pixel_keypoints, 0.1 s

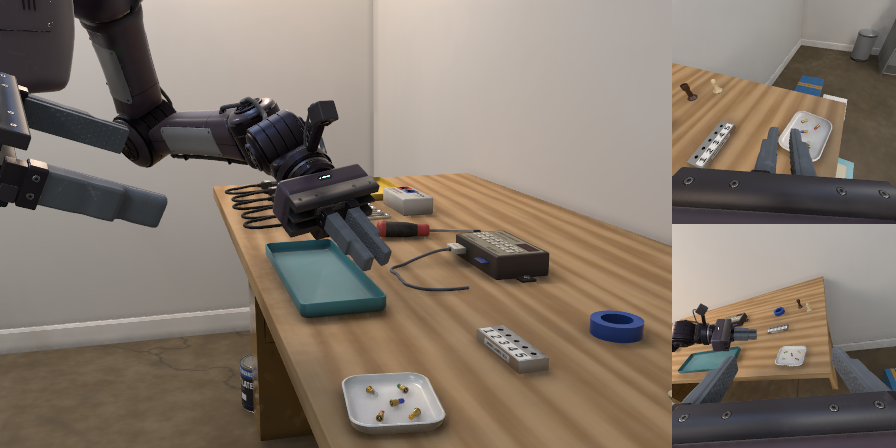R -144 -38 494, 80 22 56, 42 46 -78, 110. L 38 33 777, 52 63 -57, -83 23 -50, 13. Camera 334, -1 -98 -22

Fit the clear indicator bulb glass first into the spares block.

R116336499272364499310479499 L472504477513618469539606470
